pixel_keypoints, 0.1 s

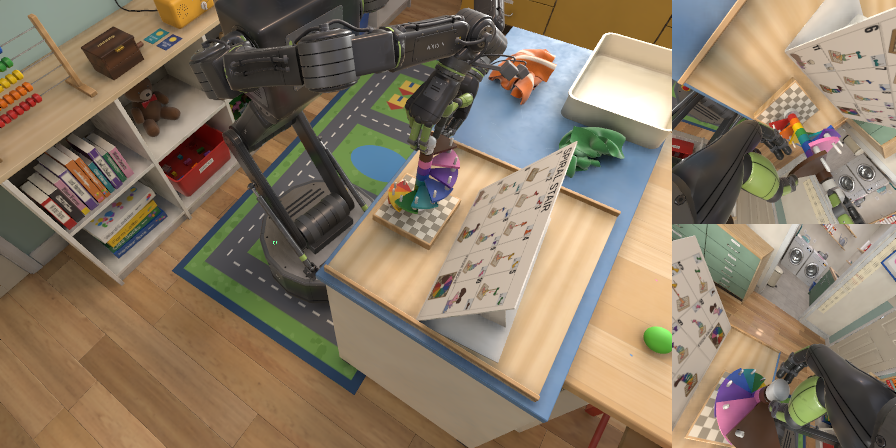R 198 -178 901, 6 54 84, -71 62 -35, 32, tips 15 22 124, 24 69 126, 6 69 125, -10 43 57, -22 42 51. L 252 -230 997, -64 67 -38, -6 -54 -84, 29, tips 15 -25 125, 24 -69 126, 6 -69 125, -10 -40 66, -21 -39 60. Base. Camera 1713, -6 -54 -84

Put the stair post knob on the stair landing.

R599308500594359507588389494t500498500i500505499m500506500r500498506l500499503 L631312500607341497603367503t500500500i500500500m499500500r500500500l500500500 B500500500
